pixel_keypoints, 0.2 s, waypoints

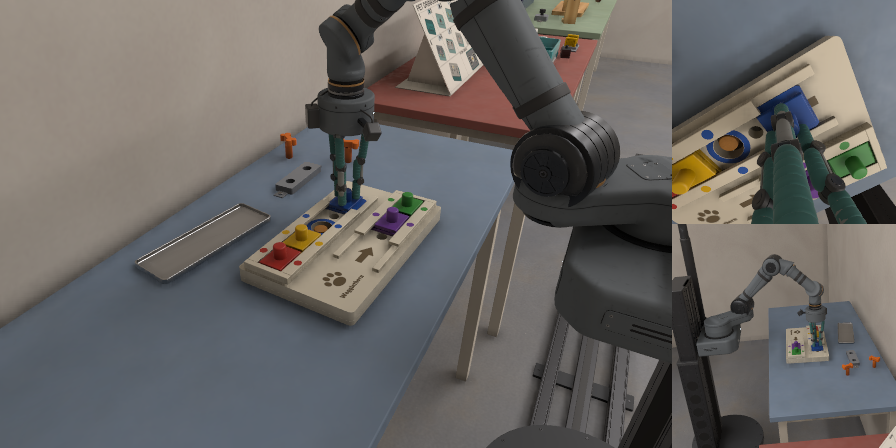R 19 -60 1012, 1 84 54, 32 -51 80, 26. Base. Camera 555, 0 -84 -54

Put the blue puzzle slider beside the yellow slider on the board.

R495381461490480459500459468 B500500500
